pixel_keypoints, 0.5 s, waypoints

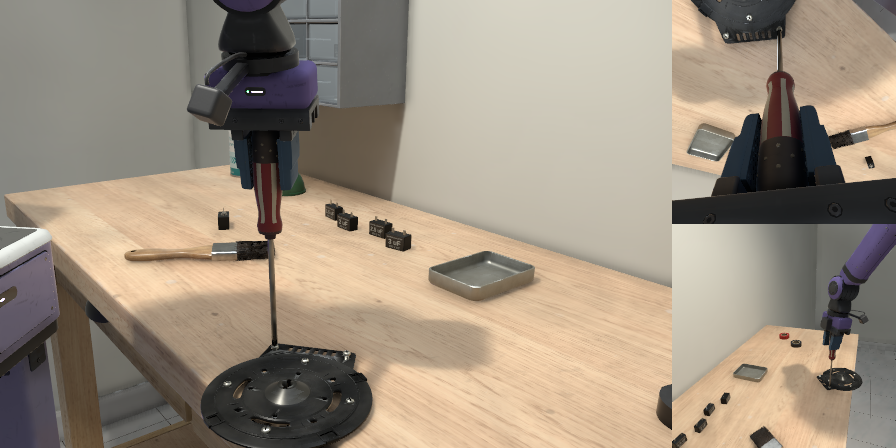R -65 -51 622, 3 90 44, -99 -3 14, 27. Camera 331, 1 -96 -29

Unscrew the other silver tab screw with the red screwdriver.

R439238509441419526415430469
